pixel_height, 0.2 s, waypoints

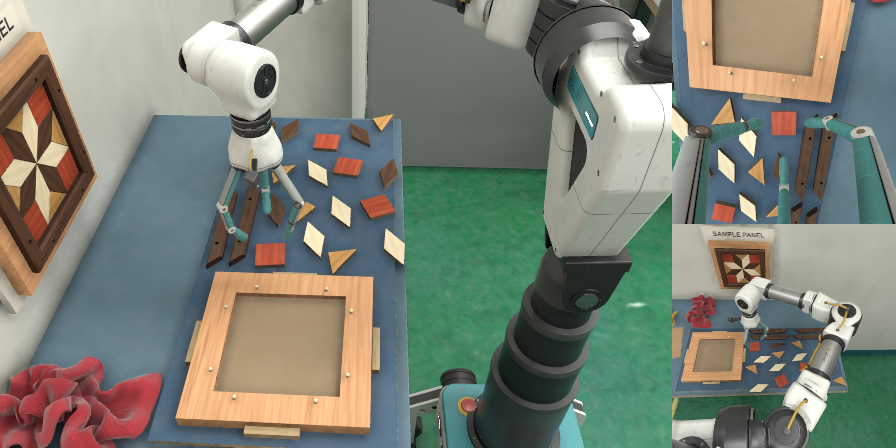R -135 706 727, 0 100 0, -89 0 46, 71, tips 0 -42 200, 36 21 200, -36 21 200. Base. Camera 799, -1 70 72, 100 2 0

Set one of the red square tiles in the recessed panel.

R269246039500500499499t500500500i499499500m501499500 B500500500
